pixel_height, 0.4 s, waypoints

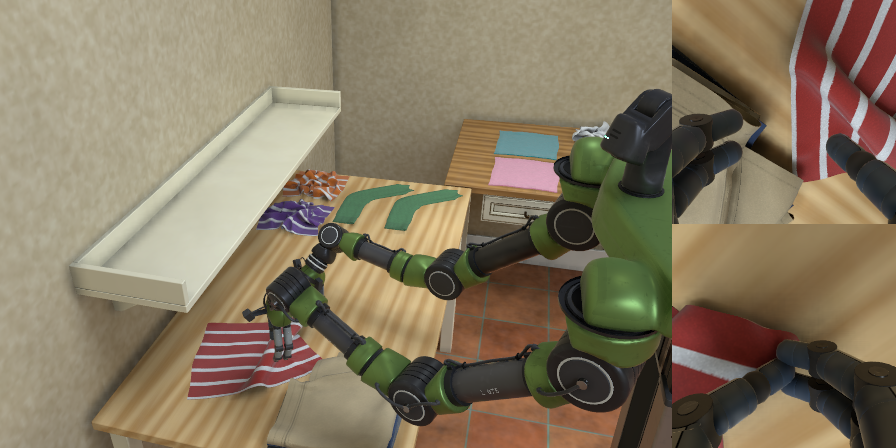R -111 1150 1460, -14 99 4, 77 8 63, 0, tips 0 -2 141, 12 4 143, -12 3 143. L -165 1030 1174, -10 99 3, -32 -7 94, 55, tips 0 37 146, 12 -35 147, -12 -35 147. Base. Camera 1182, -1 51 86, 100 2 0

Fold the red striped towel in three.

R306308032500499500501t500514492i500488494m500489495 L276344152500500500499t500499500i500500500m500500500 B500494500
